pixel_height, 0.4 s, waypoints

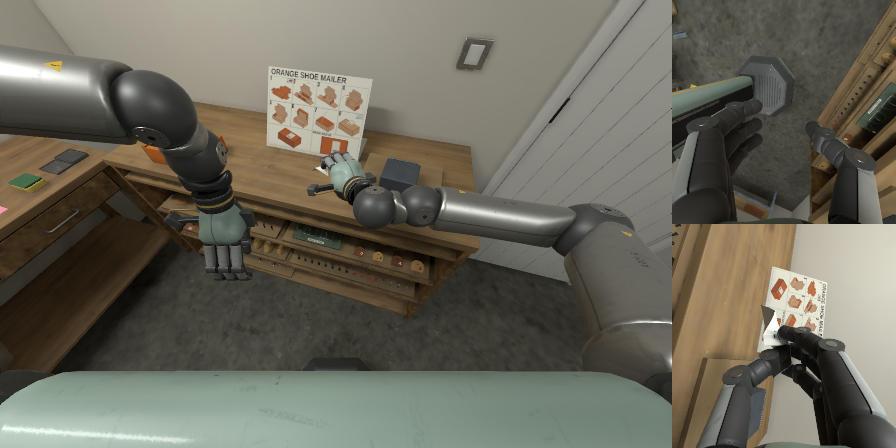R -8 376 472, -33 32 89, -12 -95 29, 0, tips 0 -3 144, 23 3 147, 0 9 147, -23 -2 143. L -200 423 224, 0 98 -21, 0 21 98, 50, tips 0 34 145, 23 -33 146, 0 -33 146, -23 -33 146. Base. Head 0 53. Camera 595, 0 80 60, 100 0 0

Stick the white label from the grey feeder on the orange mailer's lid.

R332166218500500500500t500509496i500500500m500481490r500500500 L240259172500500500499t500500500i500500500m500500500r500500500 B519622458
